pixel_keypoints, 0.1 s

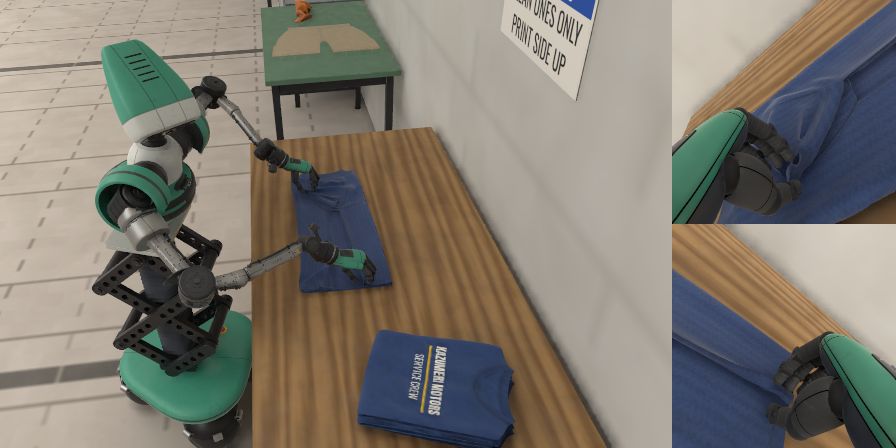R 77 160 1782, 30 74 60, 95 -31 -8, 21, tips 15 29 124, 21 64 125, 4 65 126, -13 65 122, -27 67 109. L -103 -130 2159, 23 77 60, -97 25 4, 21, tips 14 -28 125, 21 -64 125, 4 -65 126, -12 -64 121, -28 -65 109. Base. Camera 2019, -3 -80 -60

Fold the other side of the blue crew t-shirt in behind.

R514533499515580499530574500t500495500i500505500m500505500r500505500l500505500 L462404499463448499477444500t501503499i500495500m500497499r500497500l500495500 B500500500
